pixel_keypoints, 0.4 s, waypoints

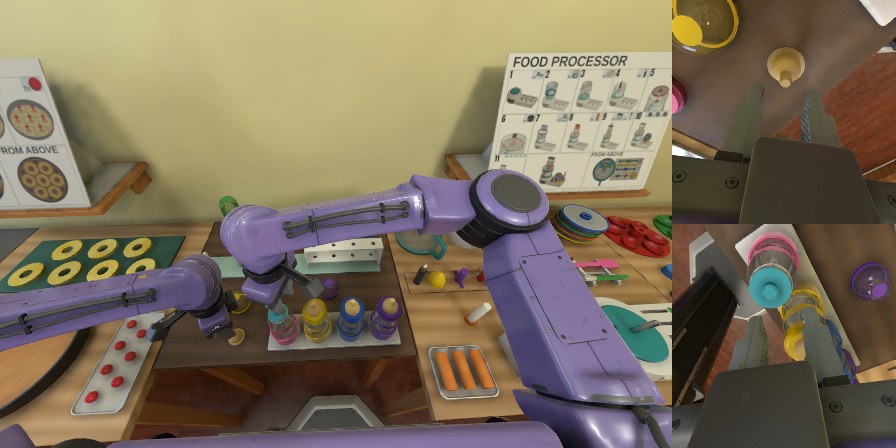R -112 154 461, 0 68 74, 30 -70 65, 32. L -264 246 537, -6 70 71, 54 62 -57, 34. Base. Camera 641, 0 -68 -74

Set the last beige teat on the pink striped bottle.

R462546478481622466457574498 L373618501393666501387637501 B500500501
